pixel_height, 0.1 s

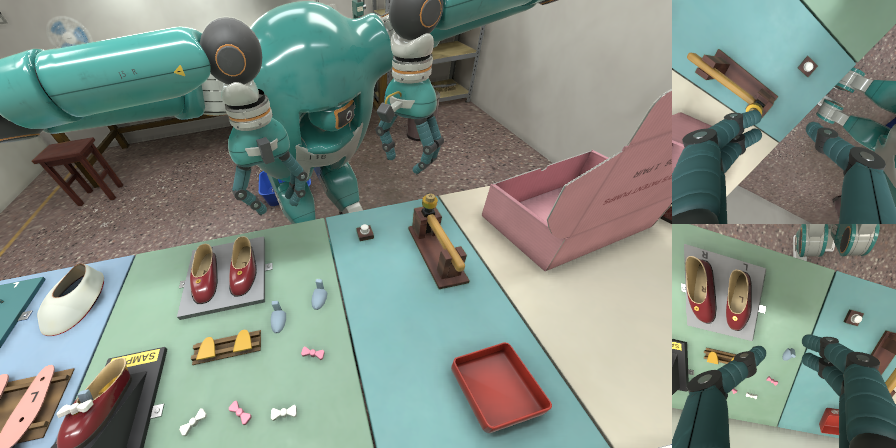R -140 324 412, -1 100 1, 88 1 47, 39, tips 0 -29 146, 12 28 147, -12 28 147. L 101 318 504, 0 100 0, -73 0 69, 49, tips 0 34 146, 12 -33 147, -12 -33 147. Base. Camera 507, -7 69 72, 99 10 0

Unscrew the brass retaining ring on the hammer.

R275199184500500500501i500501500m500501500 L404156190500500500501t500500500i500500500m500500500 B533505534
